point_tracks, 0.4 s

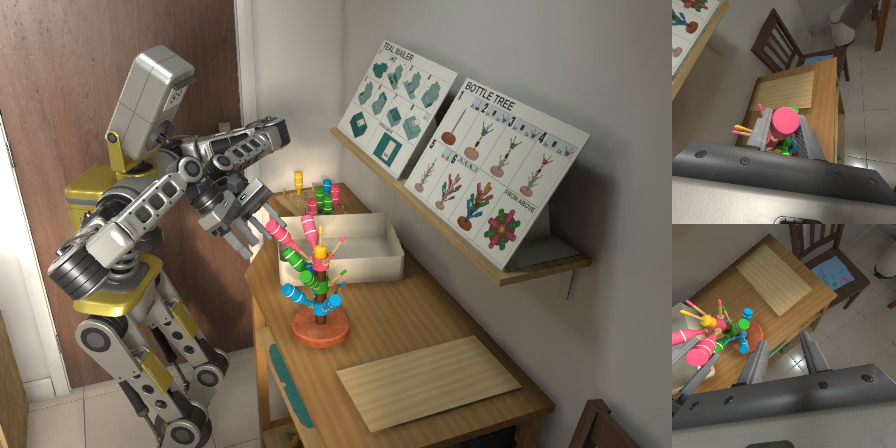R -187 49 1325, 59 74 31, -13 47 -87, 43. L -145 13 1472, 69 70 -18, -71 70 3, 32. Base. Camera 1047, 1 -88 -47
0: (212.0, 203.9, 1.287)
1: (252.1, 238.4, 1.353)
2: (244.8, 253.1, 1.297)
10: (241.6, 193.9, 1.494)
11: (266.8, 236.2, 1.473)
12: (282.2, 220.9, 1.471)
base: (0.000, 0.000, 0.000)

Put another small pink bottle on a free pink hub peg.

0: (212.2, 204.0, 1.288)
1: (252.3, 238.4, 1.353)
2: (245.0, 253.1, 1.298)
10: (254.2, 204.4, 1.522)
11: (280.1, 245.2, 1.500)
12: (293.4, 231.8, 1.498)
base: (0.000, 0.000, -0.001)
